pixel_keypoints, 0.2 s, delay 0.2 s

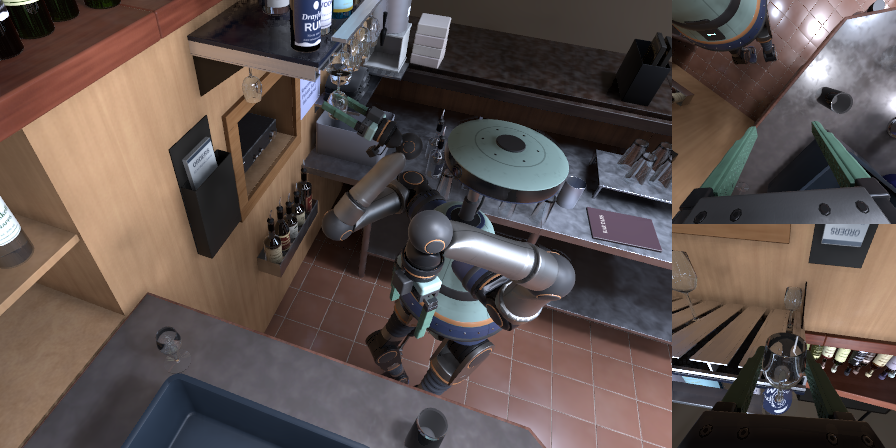R -10 -314 1122, -86 -52 4, -42 64 -65, 52. L 136 171 845, -4 70 72, 43 66 -62, 80. Camera 1020, 4 -70 -72

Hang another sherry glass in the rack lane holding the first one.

R524348506489305505478321509
